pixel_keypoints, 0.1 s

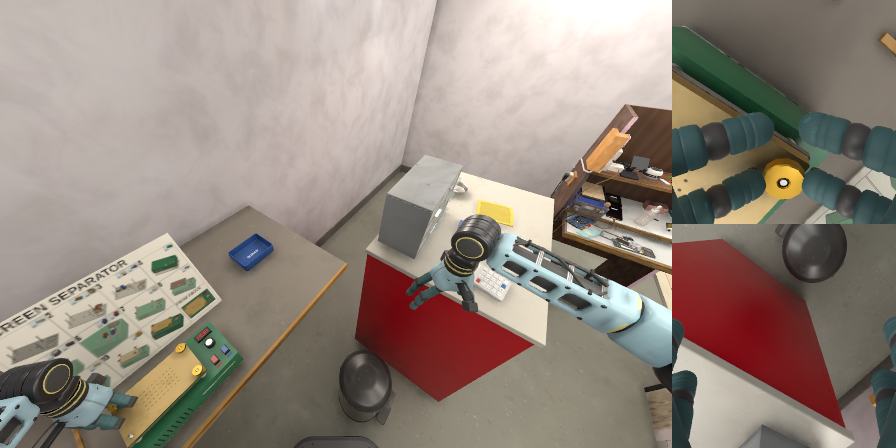R 257 186 563, 0 73 68, -100 0 0, 112, tips 19 -66 131, 19 66 131, -19 66 131, -19 -66 131. L -520 448 520, -1 79 61, -100 -2 1, 11, tips 19 15 107, 19 -13 106, -19 -18 108, -19 18 109. Base. Head 0 43. Camera 776, 0 -73 -68

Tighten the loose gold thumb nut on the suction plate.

R618567501t500500500i500500500m500500500r500500500 L238761503271777514275789496t500500500i500500500m500504498r500495497 B500500500
